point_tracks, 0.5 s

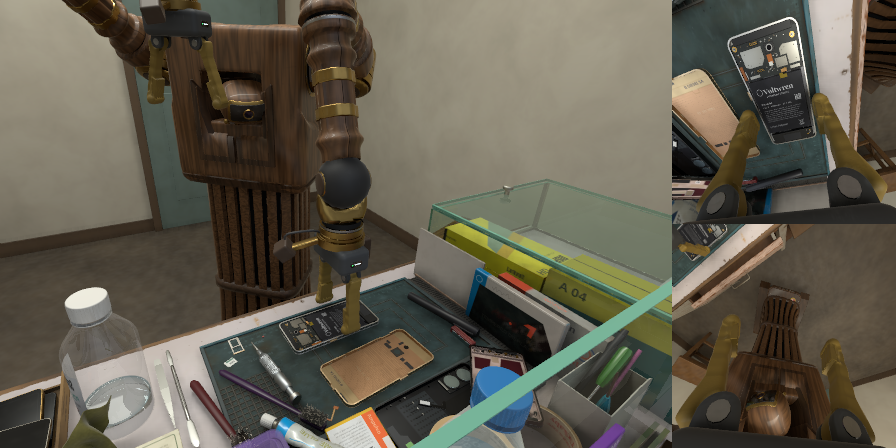R -236 -199 578, -4 90 42, -97 -14 20, 100. L 2 133 577, -4 91 42, -50 -38 78, 68. Camera 397, 4 -91 -42
0: (175.2, 10.1, 0.527)
1: (220.6, 100.0, 0.566)
2: (153.2, 94.8, 0.590)
10: (339.5, 239.7, 0.526)
11: (322.9, 292.1, 0.611)
12: (350.9, 323.5, 0.543)

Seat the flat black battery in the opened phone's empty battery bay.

0: (175.2, 10.1, 0.527)
1: (220.5, 100.0, 0.566)
2: (153.2, 94.8, 0.590)
10: (339.2, 239.7, 0.526)
11: (330.8, 301.0, 0.590)
12: (341.1, 312.7, 0.564)
